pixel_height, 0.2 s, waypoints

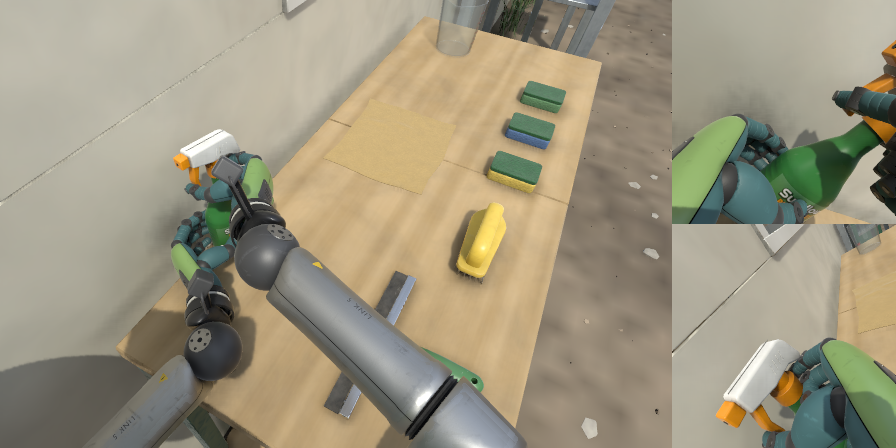R -170 434 460, -82 33 48, 51 1 86, 34, tips 11 12 124, 13 79 125, 6 45 63, -10 42 56, -23 41 51. L -168 536 448, 35 10 93, 94 0 -35, 45, tips 15 -17 124, 21 -76 125, 4 -77 125, -12 -77 122, -28 -73 109. Camera 600, 3 76 65, 100 -4 0

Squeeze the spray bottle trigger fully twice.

R208173166500500499487t502502500i501500500m500500502r500500501l501499502 L220223064500500500485t498474494i499514497m501508498r500503499l500500500
